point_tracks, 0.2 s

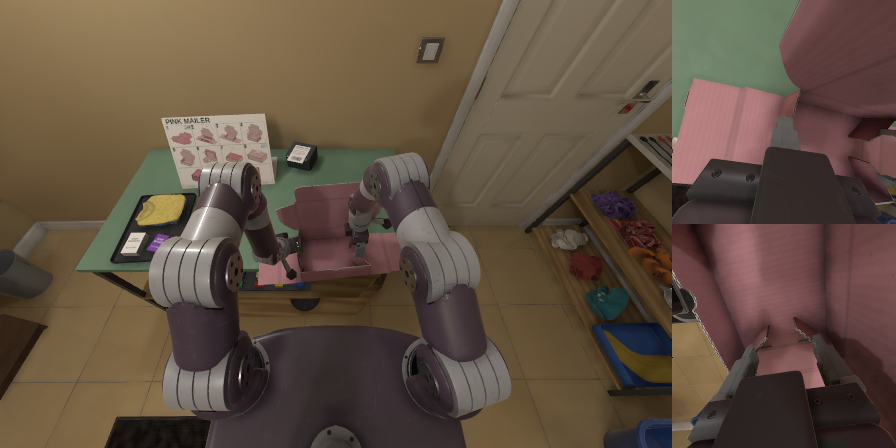R 75 69 909, 1 57 82, -11 -82 57, 78. L -151 74 905, 15 0 99, 96 -24 -14, 0. Base. Head 0 54. Camera 1606, 0 -57 -82
0: (358.3, 223.3, 0.810)
1: (358.3, 254.5, 0.881)
2: (354.0, 230.9, 0.937)
10: (280.6, 247.1, 0.786)
11: (295.3, 243.2, 0.904)
12: (290.1, 244.5, 0.906)
base: (0.000, 0.000, 0.000)
head: (0.000, 0.950)

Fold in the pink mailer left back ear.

0: (357.8, 226.1, 0.823)
1: (357.7, 256.7, 0.893)
2: (353.5, 233.6, 0.950)
10: (269.1, 253.0, 0.757)
11: (288.3, 248.5, 0.872)
12: (283.1, 250.0, 0.876)
